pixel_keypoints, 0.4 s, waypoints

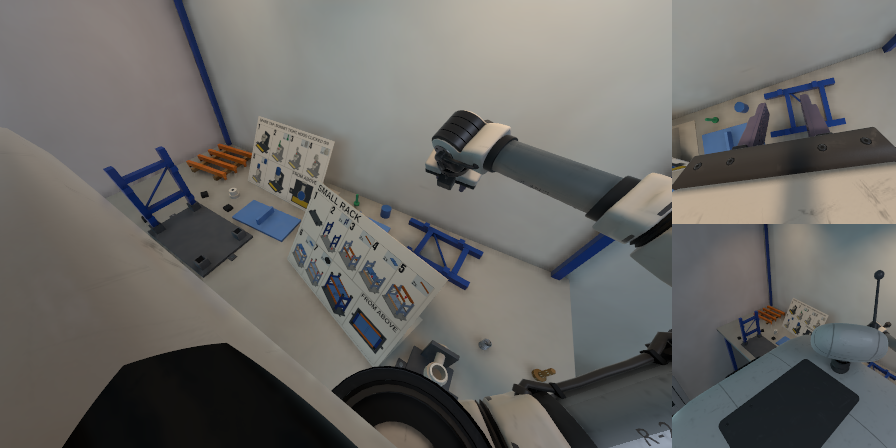R 300 -106 578, 42 18 89, 76 46 -45, 44. Base. Head 34 46. Camera 643, 0 -70 -72

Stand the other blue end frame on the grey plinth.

R603447666592459634614472641 B500500500
